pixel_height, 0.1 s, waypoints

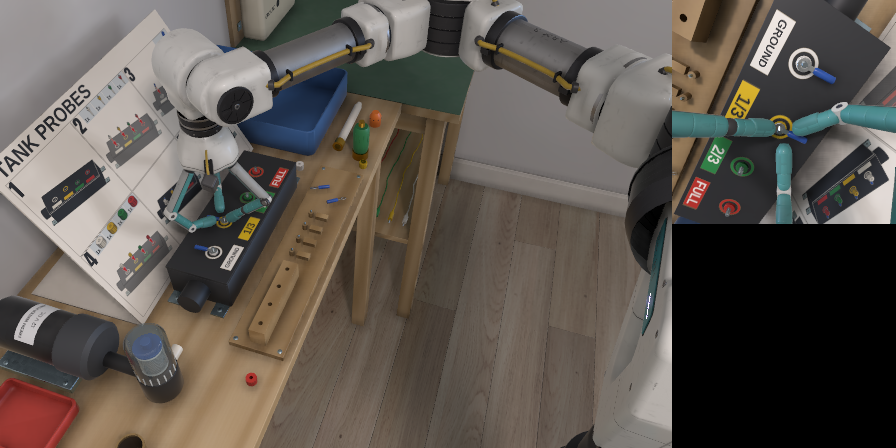R -172 693 632, 0 100 0, -95 0 32, 18, tips 0 -16 167, 14 8 167, -13 8 167. Base. Camera 741, 1 73 68, 100 -1 0

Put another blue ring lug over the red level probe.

R222226048t500500500i500500500m500500500 B500501500
